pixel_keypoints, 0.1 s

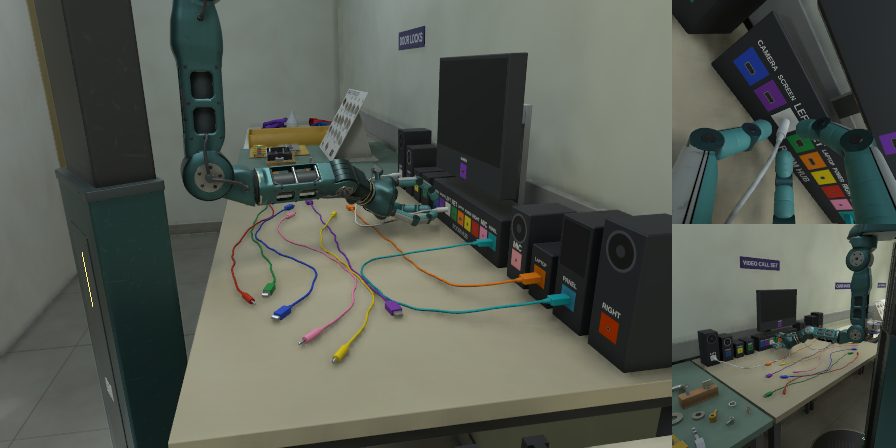R 213 -40 1120, 96 17 21, 24 -20 -95, 29, tips 0 -23 152, 20 11 152, -20 12 152. Base. Camera 1210, -3 -95 -30

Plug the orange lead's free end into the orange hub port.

R537445492582464496592455490t500499500i500500500m499500500 B500500500
